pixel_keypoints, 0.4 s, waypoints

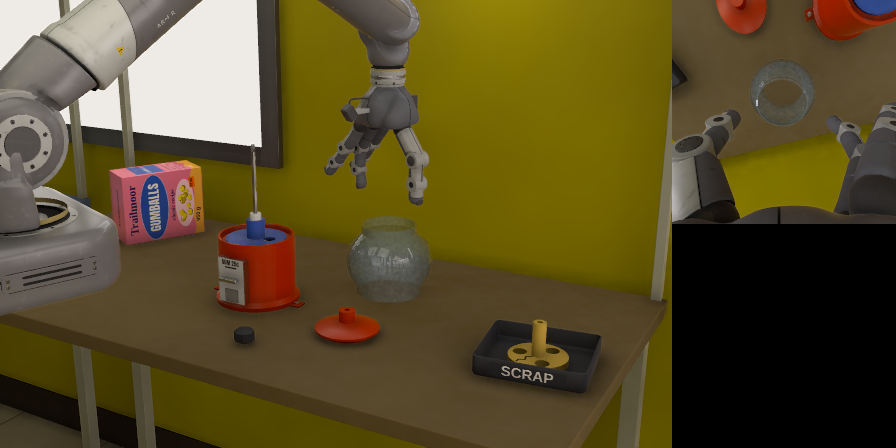R 90 -70 1583, 1 96 28, -63 -22 75, 120, tips 0 -73 176, 30 123 158, 0 71 178, -30 123 159. Camera 591, -1 -96 -29

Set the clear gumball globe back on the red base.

R550395513578507512524482514t500500500i500502498m500500500r500502498
